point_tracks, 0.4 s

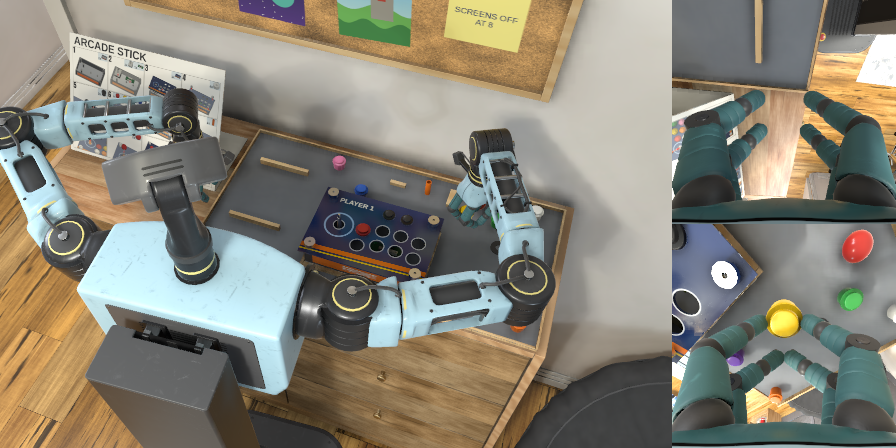R 293 -15 1376, 2 58 81, 88 -39 26, 28, tips 19 -22 131, 19 22 131, -19 7 127, -19 -7 127. L -292 -82 1389, 2 59 80, -26 78 -57, 34, tips 18 25 131, 19 -25 131, -19 -25 131, -19 25 131. Base. Camera 1227, -1 -59 -81
0: (480.6, 180.3, 1.279)
1: (462.0, 220.2, 1.370)
2: (480.3, 211.5, 1.383)
3: (0.019, -0.022, 0.131)
4: (0.019, 0.022, 0.131)
5: (-0.019, 0.007, 0.127)
6: (-0.019, -0.007, 0.127)
10: (189.9, 147.5, 1.292)
11: (196.0, 194.9, 1.374)
12: (205.6, 176.3, 1.404)
13: (0.018, 0.025, 0.131)
14: (0.019, -0.025, 0.131)
15: (-0.019, -0.025, 0.131)
16: (-0.019, 0.025, 0.131)
base: (0.000, 0.000, 0.000)

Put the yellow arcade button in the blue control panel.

0: (434.1, 178.4, 1.265)
1: (421.6, 218.3, 1.357)
2: (433.6, 211.2, 1.367)
3: (0.019, -0.011, 0.128)
4: (0.019, 0.005, 0.126)
5: (-0.019, 0.006, 0.126)
6: (-0.019, -0.006, 0.126)
10: (189.8, 147.5, 1.292)
11: (196.0, 194.9, 1.374)
12: (205.5, 176.3, 1.404)
